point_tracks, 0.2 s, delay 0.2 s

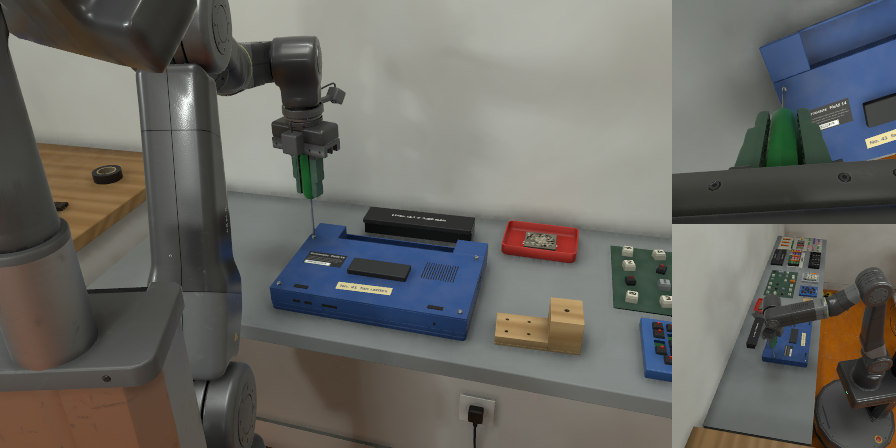R -46 -65 1124, 6 88 47, 82 23 -53, 24. Base. Camera 1438, -5 -88 -47
0: (303.0, 121.5, 1.068)
1: (298.9, 183.9, 1.136)
2: (318.7, 188.8, 1.113)
base: (0.000, 0.000, 0.000)

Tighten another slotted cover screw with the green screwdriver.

0: (303.2, 118.8, 1.066)
1: (304.0, 182.7, 1.128)
2: (312.8, 185.1, 1.117)
